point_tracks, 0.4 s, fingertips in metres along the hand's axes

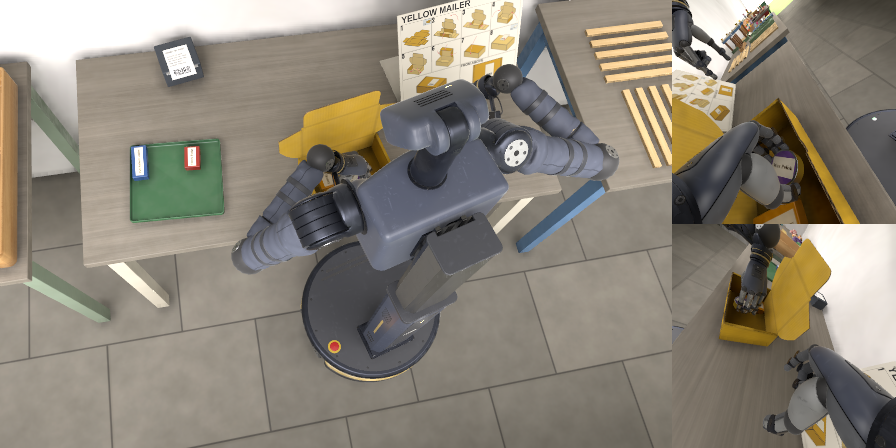R 322 -304 1583, -6 36 93, -99 -17 1, 49, tips 15 3 125, 15 90 126, 6 44 74, -10 40 66, -21 39 60. L 51 -124 1626, -6 35 94, -93 33 -18, 48, tips 14 -14 124, 21 -76 125, 4 -77 125, -13 -71 122, -27 -90 109. Base. Camera 1534, 6 -35 -94
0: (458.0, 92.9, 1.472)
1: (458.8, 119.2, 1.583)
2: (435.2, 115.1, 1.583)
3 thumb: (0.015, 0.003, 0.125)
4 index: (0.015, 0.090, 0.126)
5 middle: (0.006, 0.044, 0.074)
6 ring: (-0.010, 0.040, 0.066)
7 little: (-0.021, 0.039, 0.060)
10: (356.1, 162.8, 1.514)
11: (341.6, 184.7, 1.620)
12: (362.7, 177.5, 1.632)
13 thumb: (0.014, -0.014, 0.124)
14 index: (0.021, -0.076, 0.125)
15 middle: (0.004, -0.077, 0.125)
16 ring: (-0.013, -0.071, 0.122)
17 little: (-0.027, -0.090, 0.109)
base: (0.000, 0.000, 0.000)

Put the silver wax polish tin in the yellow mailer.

0: (457.9, 92.9, 1.472)
1: (458.7, 119.1, 1.583)
2: (435.1, 115.1, 1.583)
4 index: (0.015, 0.091, 0.126)
10: (354.9, 168.5, 1.547)
11: (343.1, 188.7, 1.655)
12: (359.2, 183.2, 1.664)
13 thumb: (0.015, -0.023, 0.123)
14 index: (0.021, -0.071, 0.124)
15 middle: (0.005, -0.073, 0.124)
